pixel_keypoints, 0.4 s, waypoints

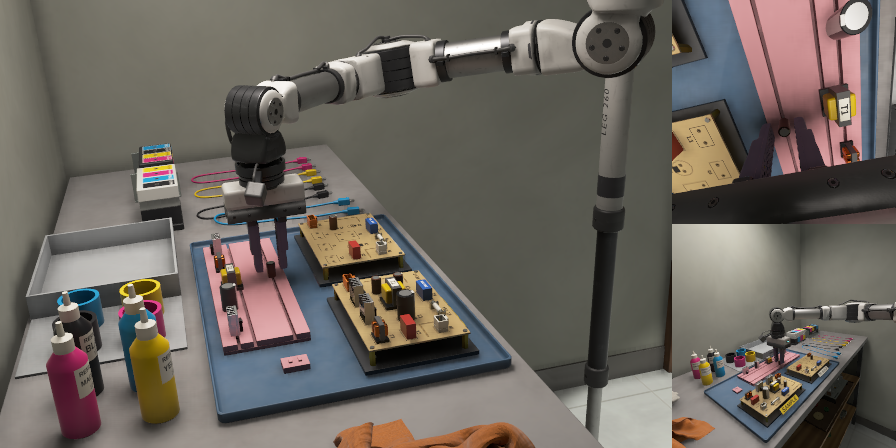R -95 54 1141, 7 93 36, -97 14 -19, 24. Base. Camera 490, -7 -93 -36

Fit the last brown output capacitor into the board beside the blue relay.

R426436500444551499424555501 B500500500
